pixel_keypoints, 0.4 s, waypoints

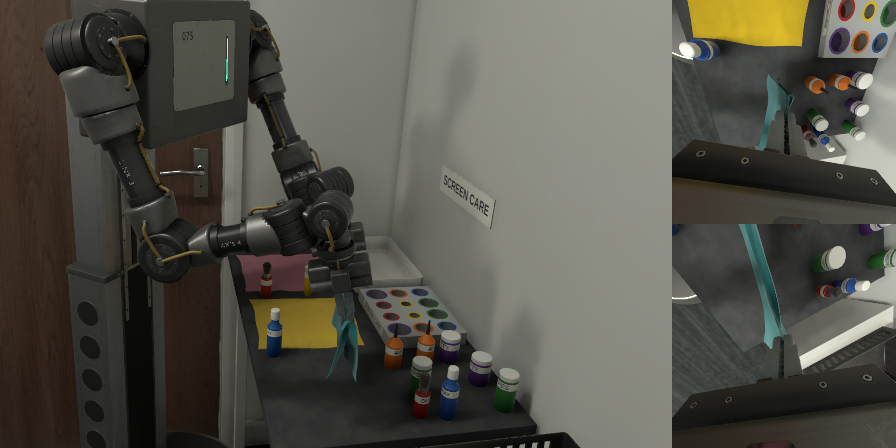R 21 177 1200, 14 93 33, 99 -14 -3, 3. L 17 120 1361, 14 93 35, 99 -14 -2, 3. Base. Camera 797, 7 -94 -34

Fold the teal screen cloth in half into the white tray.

R501531508510620504519619502 L511488506527566501520568503 B500500499
